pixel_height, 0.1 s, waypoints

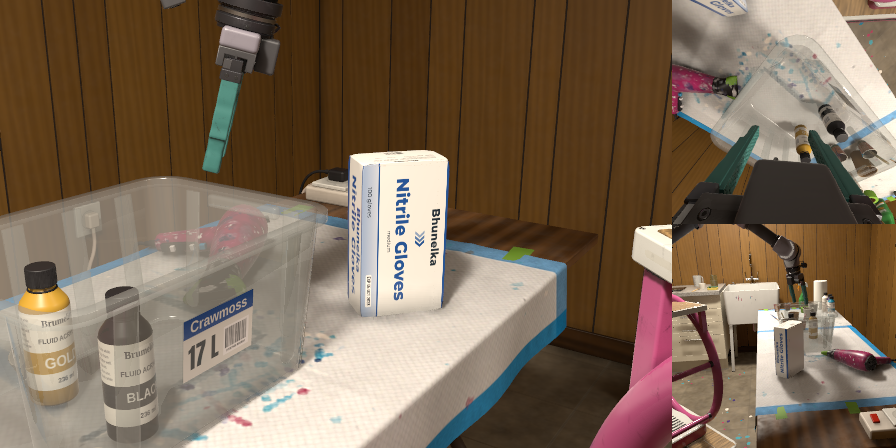R -132 186 852, -25 97 -2, 6 0 -100, 72. Camera 442, 0 30 95, 100 0 0

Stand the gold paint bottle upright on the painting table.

R132177241500506504500
